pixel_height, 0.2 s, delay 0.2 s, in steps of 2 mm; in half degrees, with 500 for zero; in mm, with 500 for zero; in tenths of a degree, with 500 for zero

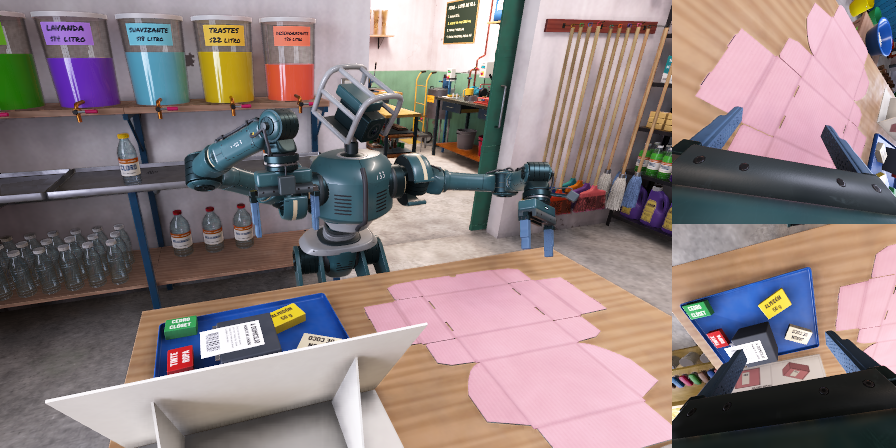R -101 336 752, 5 99 -14, 95 -1 31, 110. L 526 467 910, -9 80 -59, -79 -42 -45, 110. Base. Camera 1429, 0 40 92, 100 0 0

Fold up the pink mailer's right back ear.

R287226547 L516264469512518485500 B500500500
